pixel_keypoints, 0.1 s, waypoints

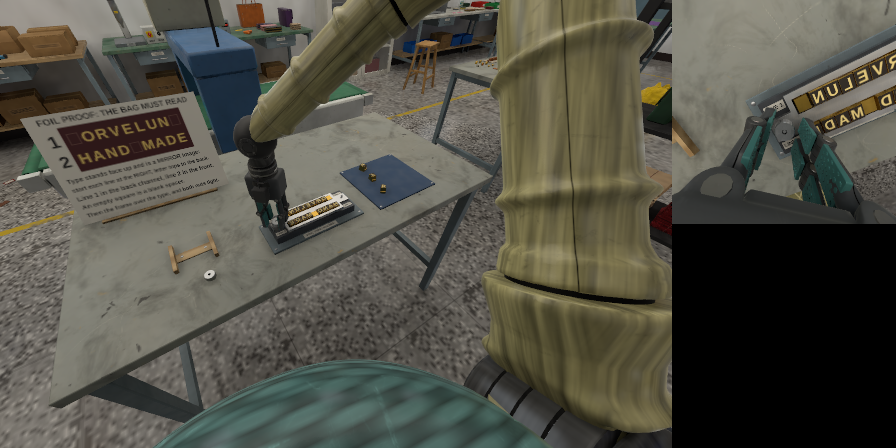R -165 -17 681, 0 70 72, 98 13 -12, 32. Base. Camera 542, 0 -70 -72

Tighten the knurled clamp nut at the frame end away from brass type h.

R430435502429494481449483521 B500500500
